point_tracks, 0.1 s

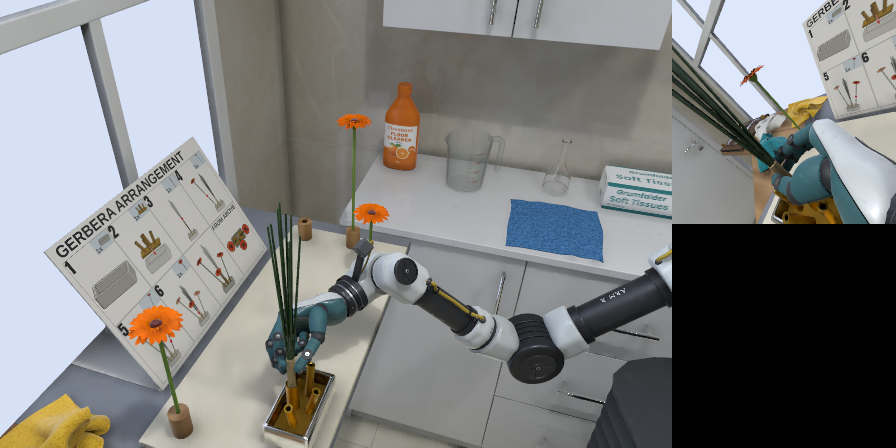R -67 209 816, -16 73 -66, -99 -11 11, 7, tips 15 36 124, 23 58 126, 6 58 125, -10 43 56, -22 42 51. Base. Camera 759, 0 -82 -57
0: (305.8, 296.4, 0.895)
1: (299.4, 363.4, 0.814)
2: (281.6, 360.9, 0.818)
3: (0.015, 0.036, 0.124)
4: (0.023, 0.058, 0.126)
5: (0.006, 0.058, 0.125)
6: (-0.010, 0.043, 0.056)
7: (-0.022, 0.042, 0.051)
base: (0.000, 0.000, 0.000)

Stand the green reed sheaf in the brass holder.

0: (305.9, 298.1, 0.898)
1: (297.1, 364.7, 0.817)
2: (284.1, 362.9, 0.819)
3: (0.016, 0.052, 0.118)
4: (0.022, 0.050, 0.123)
5: (0.005, 0.050, 0.122)
6: (-0.010, 0.044, 0.055)
7: (-0.021, 0.041, 0.052)
